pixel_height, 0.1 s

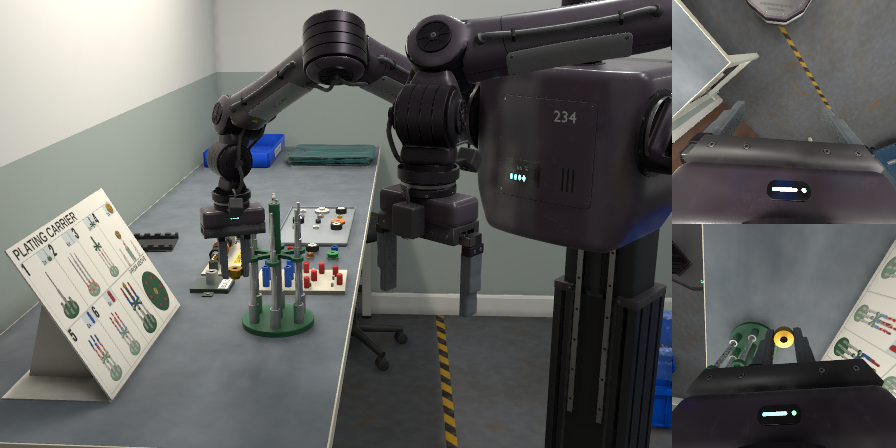R -192 496 1398, 0 100 0, -95 0 -30, 26. L 102 344 888, 0 100 0, 70 0 -72, 110. Base. Camera 659, 0 28 96, 100 1 0

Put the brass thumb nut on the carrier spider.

R239239215500490500475 L426291315500500500500
